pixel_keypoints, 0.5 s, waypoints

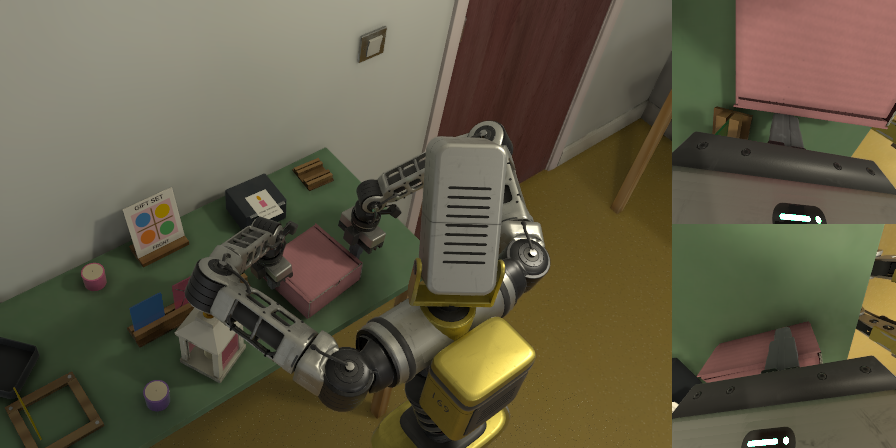R 45 79 1959, -18 68 71, 66 62 -43, 0. L -151 140 1894, 1 58 82, 65 62 -44, 0. Base. Camera 1592, 7 -64 -76

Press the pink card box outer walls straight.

R530492498515537499523547497 L430543493437588494432580494
